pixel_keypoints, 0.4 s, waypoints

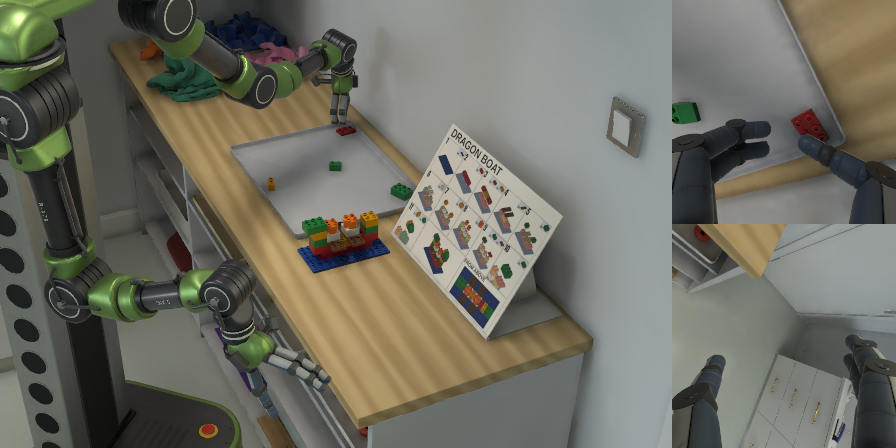R -72 301 1752, 68 72 11, 61 -47 -64, 126, tips 0 -75 146, 12 74 147, -12 74 147. L 16 -277 2724, -1 93 38, 19 -37 91, 26, tips 0 22 129, 12 -21 130, -12 -21 131. Base. Camera 2106, 0 -83 -56

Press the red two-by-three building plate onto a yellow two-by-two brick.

R412682500i500500500m500500500 L506290507506352504504356509t500492500i500507501m500508500 B500500500
